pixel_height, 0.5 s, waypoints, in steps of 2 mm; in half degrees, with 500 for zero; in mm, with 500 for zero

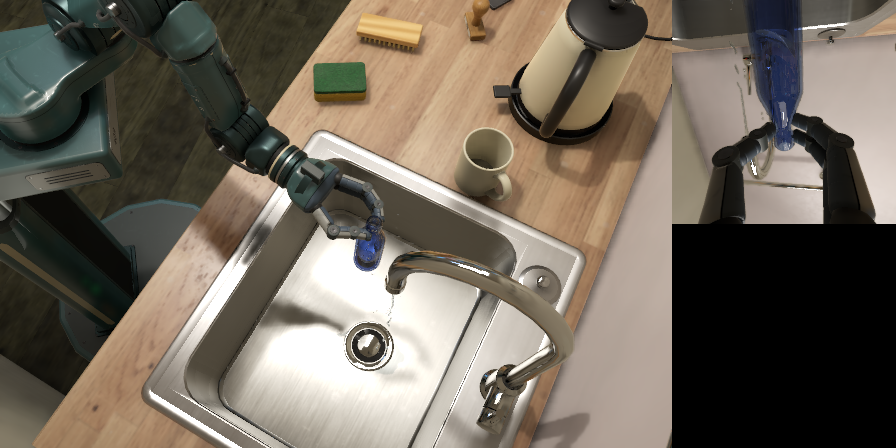R 44 727 323, 80 14 -58, 58 0 81, 13, tips 0 -14 122, 10 13 123, -10 13 123. Camera 1790, 0 91 41, 100 0 0

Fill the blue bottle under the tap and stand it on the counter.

R389148531500468500487t500514494i500486494m500488495
